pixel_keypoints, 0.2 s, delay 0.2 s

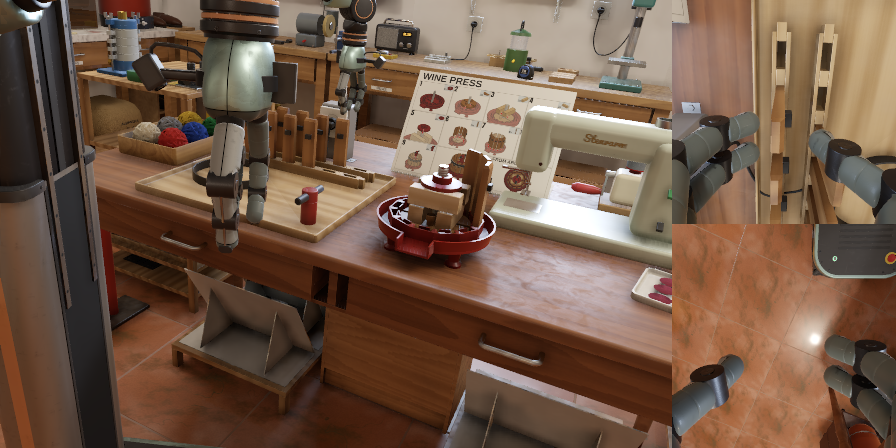R -87 -5 465, -8 94 32, 1 -32 95, 54, tips 0 -36 145, 12 35 146, -12 35 146. L 31 -297 1356, -8 91 41, -47 33 -82, 33, tips 0 26 146, 12 -24 146, -12 -24 146. Base. Camera 470, 8 -91 -41

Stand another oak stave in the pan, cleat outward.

R403276500391513495408470504t500500500i500500500m500500500 L512255512504330514511325509t500499500i500500500m500500500 B500500500
